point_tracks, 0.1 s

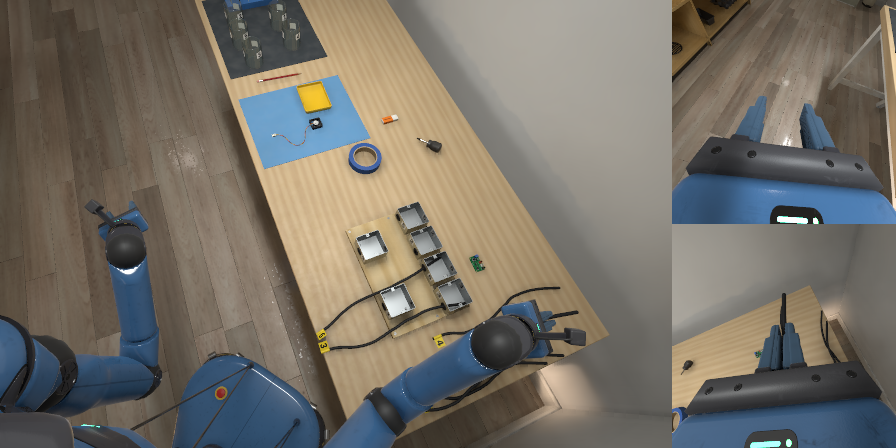R 422 193 732, 74 0 67, 22 95 -24, 7. L -560 -31 951, -49 -40 77, 83 -49 28, 48. Base. Camera 1048, 6 -41 -91
0: (520.4, 330.4, 0.651)
1: (541.4, 311.9, 0.736)
2: (546.1, 325.3, 0.729)
10: (123.4, 230.0, 0.858)
11: (134.3, 205.0, 0.961)
12: (108.6, 217.5, 0.942)
base: (0.000, 0.000, 0.000)

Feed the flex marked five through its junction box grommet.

0: (520.5, 330.4, 0.651)
1: (542.0, 313.6, 0.735)
2: (545.5, 323.6, 0.730)
